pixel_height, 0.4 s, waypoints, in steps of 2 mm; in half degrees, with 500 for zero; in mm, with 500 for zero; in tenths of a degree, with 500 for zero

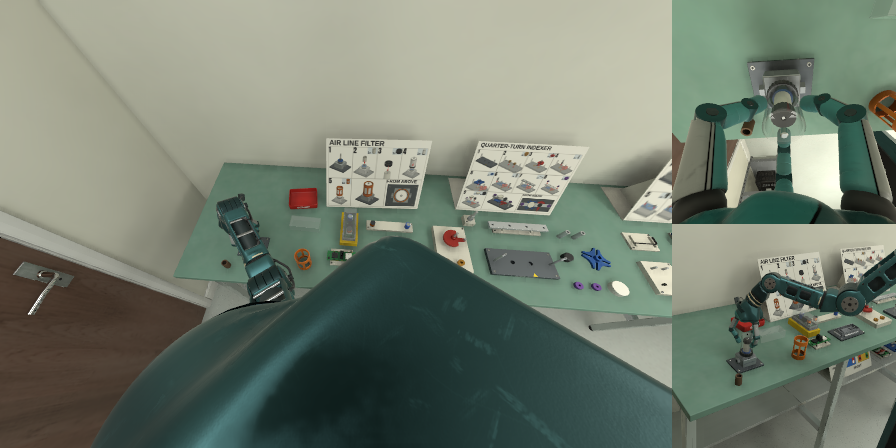R -344 760 388, 3 100 -2, 79 -3 -61, 45, tips 0 -31 152, 26 15 153, -27 16 152. Base. Camera 1718, 0 87 50, 100 0 0

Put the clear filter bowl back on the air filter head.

R245234479496399480506t500497500i504502500m497502500 B500500500
